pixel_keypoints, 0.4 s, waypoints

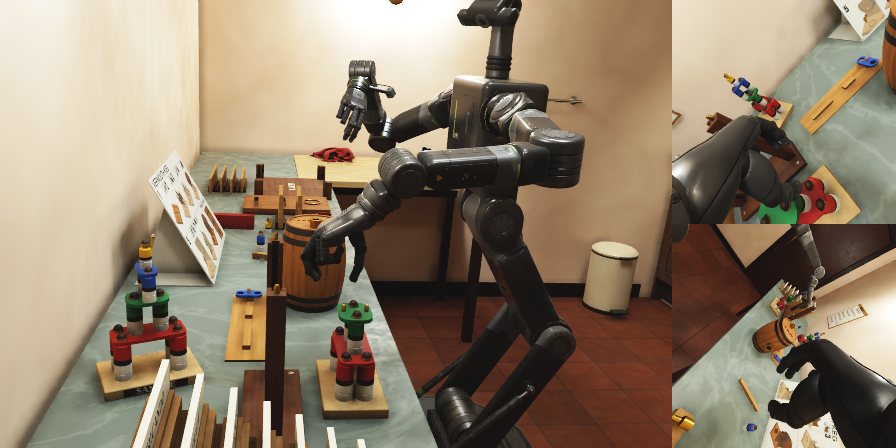R 33 -252 1786, -37 92 12, 13 18 -98, 39, tips 15 20 124, 24 73 126, 6 74 126, -10 40 66, -21 39 60. L -1 90 1127, -5 96 26, 100 7 -6, 51, tips 15 -14 124, 24 -80 125, 6 -80 125, -10 -40 66, -22 -39 59. Base. Camera 602, 5 -96 -28

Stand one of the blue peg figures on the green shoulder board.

R526309500509367502512368498t500500500i500500500m500500500r500500500l500500500 L467445611478537595449528611t500499500i500501500m500501500r500499500l501500500 B500500500
